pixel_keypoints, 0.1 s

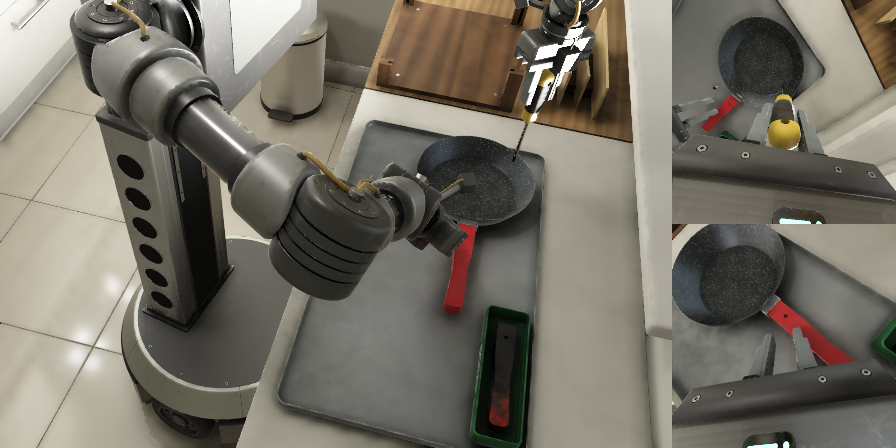R 192 18 1151, 45 23 86, 61 62 -49, 26. L 339 -219 1138, -5 64 77, 93 -24 27, 33. Base. Camera 941, 6 -65 -76

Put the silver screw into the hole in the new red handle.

R595503496595500502619517509 L721214500710300499689308501 B500500500
